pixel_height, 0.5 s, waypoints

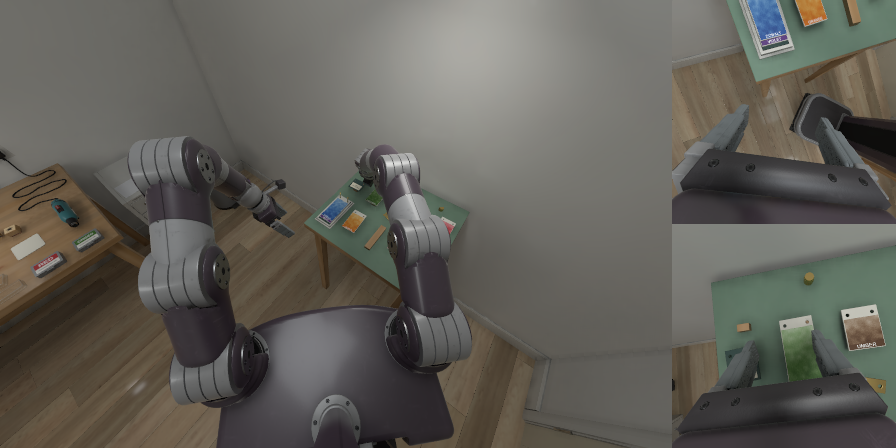R 175 692 688, 32 85 41, 79 -1 -61, 75. L -176 649 447, 43 90 8, 38 -10 -92, 94. Base. Camera 761, 0 83 56, 100 0 0

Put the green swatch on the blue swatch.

R384182050501500500500 L285222112500500500500 B500500500
